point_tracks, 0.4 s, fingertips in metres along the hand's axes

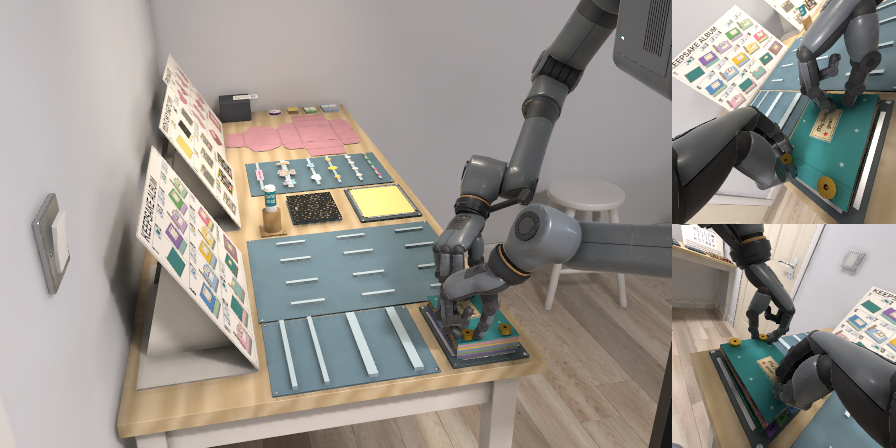R 230 117 1154, 10 99 9, -72 13 -68, 9, tips 17 34 123, 25 60 124, 6 60 125, -13 40 67. L 210 168 1051, 4 91 42, 93 12 -36, 16, tips 17 -27 124, 25 -59 125, 6 -60 125, -13 -40 66. Base. Camera 649, -3 -91 -42
0: (459.7, 221.7, 1.143)
1: (469.9, 287.3, 1.164)
2: (460.1, 290.7, 1.144)
3 thumb: (0.017, 0.034, 0.123)
4 index: (0.025, 0.060, 0.124)
5 middle: (0.006, 0.060, 0.125)
6 ring: (-0.013, 0.040, 0.067)
10: (468.9, 261.6, 1.001)
11: (476.6, 329.3, 1.045)
12: (454.5, 325.2, 1.058)
13 thumb: (0.017, -0.027, 0.124)
14 index: (0.025, -0.059, 0.125)
15 middle: (0.006, -0.060, 0.125)
16 ring: (-0.013, -0.040, 0.066)
base: (0.000, 0.000, 0.000)

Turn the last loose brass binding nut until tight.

0: (459.5, 222.5, 1.144)
1: (470.1, 287.9, 1.166)
2: (459.5, 291.6, 1.144)
3 thumb: (0.016, 0.031, 0.124)
6 ring: (-0.013, 0.040, 0.066)
10: (468.7, 262.5, 1.001)
11: (471.6, 329.4, 1.047)
12: (459.2, 327.1, 1.054)
13 thumb: (0.021, -0.066, 0.105)
14 index: (0.023, -0.041, 0.116)
15 middle: (0.006, -0.043, 0.115)
16 ring: (-0.013, -0.040, 0.063)
